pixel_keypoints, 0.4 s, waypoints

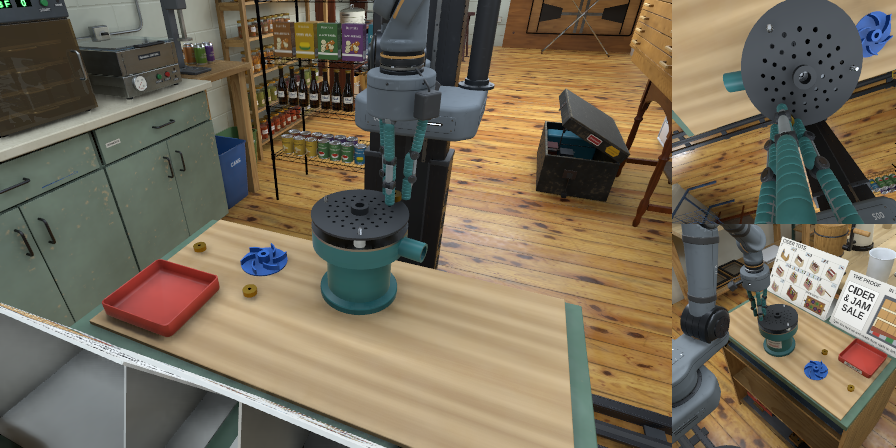R 100 -55 694, 2 85 52, -100 3 0, 24. Base. Camera 1334, -2 -85 -52

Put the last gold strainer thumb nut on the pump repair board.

R560347498561444515551456480 B500501500
